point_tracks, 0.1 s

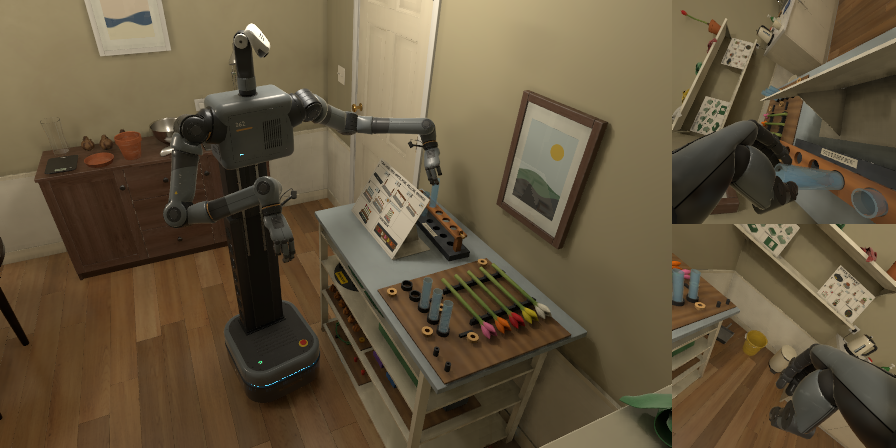R -164 97 1444, -1 82 57, 41 53 -75, 25, tips 17 26 123, 25 67 125, 6 68 125, -13 40 67. L 436 -194 1961, 37 81 45, 20 -55 81, 23, tips 17 -27 123, 25 -65 124, 6 -68 124, -14 -42 56. Base. Camera 1186, 0 -83 -56
0: (282.7, 222.4, 1.376)
1: (282.4, 248.7, 1.461)
2: (286.9, 256.7, 1.428)
3: (0.017, 0.026, 0.123)
4: (0.025, 0.067, 0.125)
5: (0.006, 0.068, 0.125)
6: (-0.013, 0.040, 0.067)
10: (426.3, 155.1, 1.906)
11: (433.8, 176.8, 1.978)
12: (433.7, 181.3, 1.943)
13: (0.017, -0.027, 0.123)
14: (0.025, -0.065, 0.124)
15: (0.006, -0.068, 0.124)
16: (-0.014, -0.042, 0.056)
base: (0.000, 0.000, 0.000)

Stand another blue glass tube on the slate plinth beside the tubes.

0: (282.7, 222.5, 1.376)
1: (282.5, 248.8, 1.461)
2: (287.0, 256.8, 1.428)
6: (-0.013, 0.040, 0.066)
10: (426.0, 156.1, 1.909)
11: (433.5, 178.4, 1.975)
12: (433.4, 181.4, 1.952)
13: (0.018, -0.044, 0.118)
14: (0.024, -0.057, 0.122)
15: (0.006, -0.059, 0.121)
16: (-0.013, -0.042, 0.056)
